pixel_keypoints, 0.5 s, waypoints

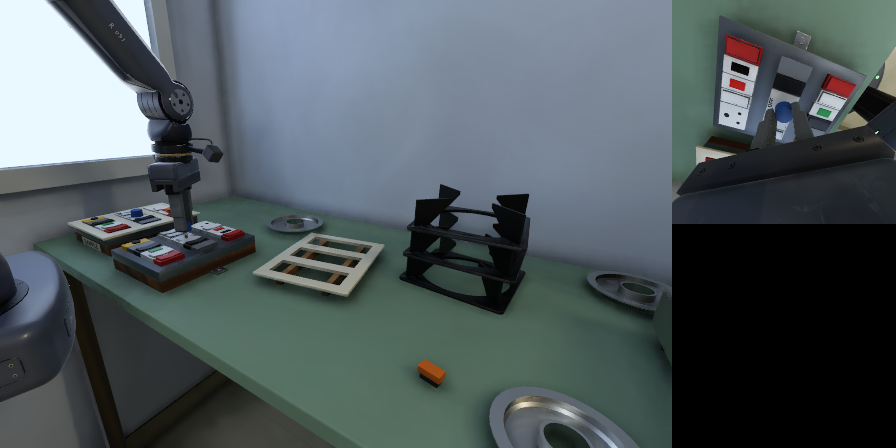R -303 -4 632, -1 95 31, 5 31 -95, 24. Base. Camera 1085, 1 -95 -32

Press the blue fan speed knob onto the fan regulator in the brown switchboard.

R339408507351495499346502517 B500500500
